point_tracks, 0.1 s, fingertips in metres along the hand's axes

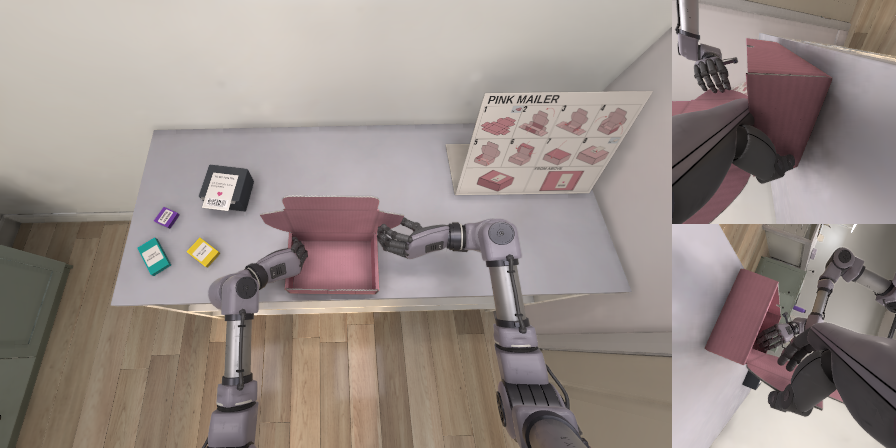R 135 11 729, -68 -49 55, -70 66 -28, 39, tips 15 20 124, 23 74 125, 5 74 125, -13 74 121, -34 75 109. L -124 78 826, 4 -44 90, -100 0 5, 6, tips 15 -37 123, 21 -58 124, 5 -59 124, -12 -59 122, -31 -59 110. Base. Camera 1605, 0 -36 -93
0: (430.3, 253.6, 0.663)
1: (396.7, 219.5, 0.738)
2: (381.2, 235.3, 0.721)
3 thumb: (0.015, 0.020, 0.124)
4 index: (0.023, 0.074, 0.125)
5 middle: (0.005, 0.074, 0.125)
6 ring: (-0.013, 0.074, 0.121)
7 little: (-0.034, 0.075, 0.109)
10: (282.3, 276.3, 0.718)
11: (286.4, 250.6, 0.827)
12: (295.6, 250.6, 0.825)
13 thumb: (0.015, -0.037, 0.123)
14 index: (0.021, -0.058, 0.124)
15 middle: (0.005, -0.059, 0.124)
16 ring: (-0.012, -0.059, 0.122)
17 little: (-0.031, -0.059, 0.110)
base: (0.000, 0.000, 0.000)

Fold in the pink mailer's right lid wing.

0: (425.6, 269.1, 0.648)
1: (391.9, 232.8, 0.723)
2: (376.0, 249.1, 0.706)
6 ring: (-0.013, 0.075, 0.121)
7 little: (-0.034, 0.074, 0.109)
10: (283.1, 280.0, 0.727)
11: (287.1, 252.6, 0.833)
12: (296.4, 252.7, 0.832)
13 thumb: (0.015, -0.036, 0.123)
14 index: (0.021, -0.058, 0.125)
15 middle: (0.005, -0.061, 0.124)
16 ring: (-0.012, -0.057, 0.121)
17 little: (-0.030, -0.058, 0.109)
